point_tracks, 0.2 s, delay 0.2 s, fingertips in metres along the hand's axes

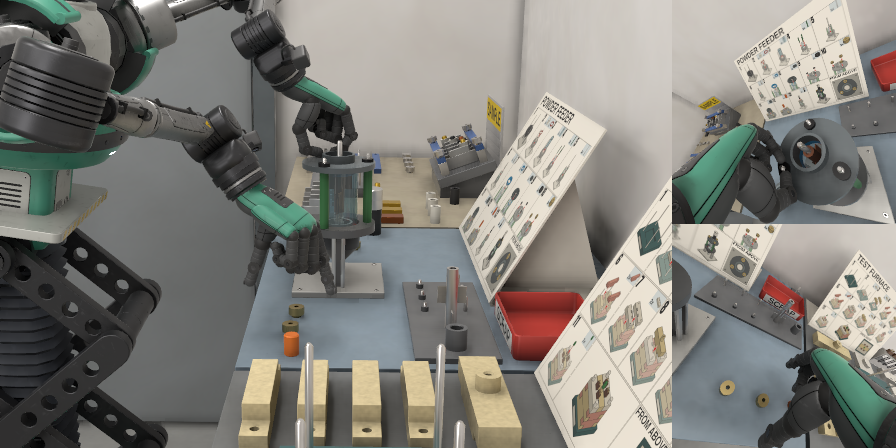R -61 77 1247, -2 96 27, 96 9 -26, 68, tips 15 -10 124, 16 104 125, 6 44 80, -10 40 66, -21 39 60. L -16 -102 1467, 0 96 26, -87 13 -47, 5, tips 18 -33 106, 18 -60 108, 6 -45 63, -10 -42 56, -22 -42 51. Base. Camera 475, 1 -97 -26
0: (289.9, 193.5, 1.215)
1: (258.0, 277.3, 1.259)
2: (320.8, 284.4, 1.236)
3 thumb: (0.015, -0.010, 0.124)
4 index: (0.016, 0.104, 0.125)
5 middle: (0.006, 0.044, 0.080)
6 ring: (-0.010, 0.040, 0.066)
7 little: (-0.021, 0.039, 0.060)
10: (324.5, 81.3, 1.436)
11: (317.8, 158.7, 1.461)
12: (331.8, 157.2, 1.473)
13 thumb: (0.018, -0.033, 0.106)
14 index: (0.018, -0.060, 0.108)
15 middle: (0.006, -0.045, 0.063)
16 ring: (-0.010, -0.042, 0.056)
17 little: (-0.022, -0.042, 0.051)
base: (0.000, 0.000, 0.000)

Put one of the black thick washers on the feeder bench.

0: (293.7, 189.6, 1.217)
1: (262.0, 273.5, 1.260)
2: (324.2, 280.5, 1.237)
3 thumb: (0.015, -0.008, 0.124)
4 index: (0.015, 0.101, 0.125)
5 middle: (0.007, 0.043, 0.075)
10: (324.6, 78.2, 1.434)
11: (319.3, 155.7, 1.461)
12: (330.5, 154.4, 1.471)
13 thumb: (0.018, -0.035, 0.104)
14 index: (0.019, -0.056, 0.105)
16 ring: (-0.010, -0.044, 0.055)
17 little: (-0.021, -0.041, 0.051)
